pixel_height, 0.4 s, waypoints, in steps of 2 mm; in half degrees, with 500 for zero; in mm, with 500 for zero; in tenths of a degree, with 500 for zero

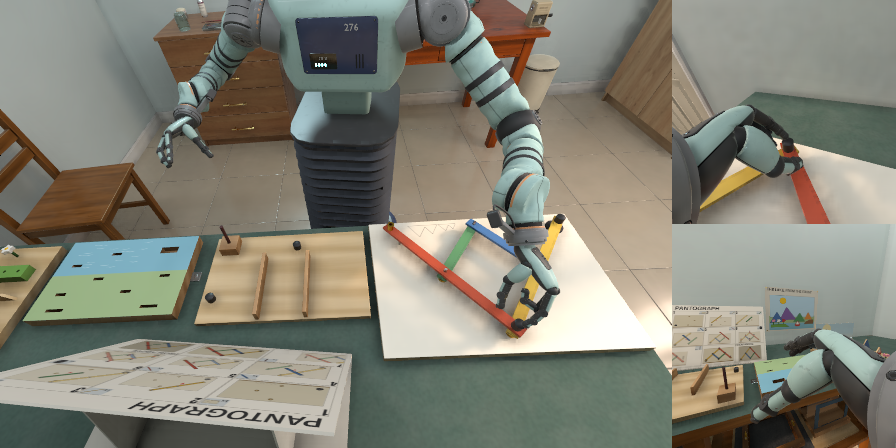R -376 422 598, 45 57 -69, -61 -37 -70, 81, tips 13 -10 103, 18 89 104, 3 90 105. L 269 509 230, -47 76 -45, -68 2 74, 18, tips 13 -19 104, 13 -64 106, 5 -36 62. Base. Camera 1380, -5 75 66, 100 7 0

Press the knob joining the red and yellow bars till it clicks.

R189157479500500500500 L509314429502500501485t500501500i500512498m500500500 B500500500
